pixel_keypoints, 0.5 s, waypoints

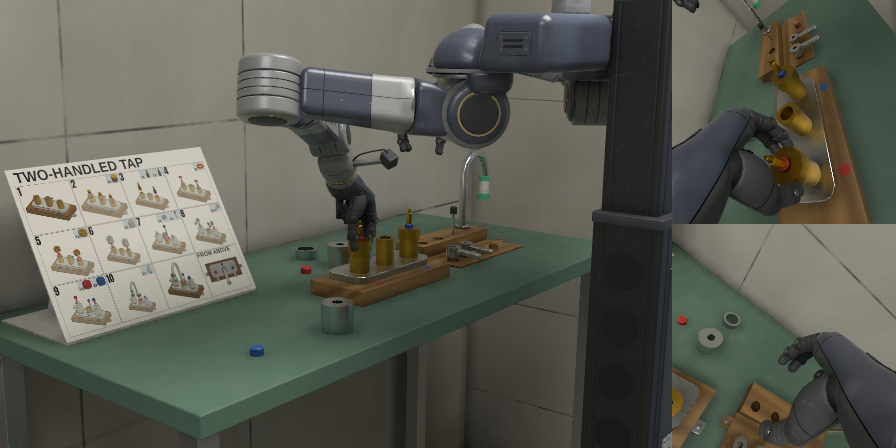R 179 -160 1914, 0 98 20, -76 -13 64, 68, tips 15 5 124, 24 88 126, 6 88 126, -10 40 66, -21 39 60. L 44 31 1722, 0 98 20, -38 18 -91, 37, tips 15 -21 124, 24 -73 125, 6 -73 125, -10 -43 56, -22 -42 51. Base. Camera 487, 0 -98 -20

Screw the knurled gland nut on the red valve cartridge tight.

R585297500603386499566381501t500500500i500500500m500500500r500500500l500500500 L524430499512525511534523488t502473491i498514496m500513495r500500500l500500500
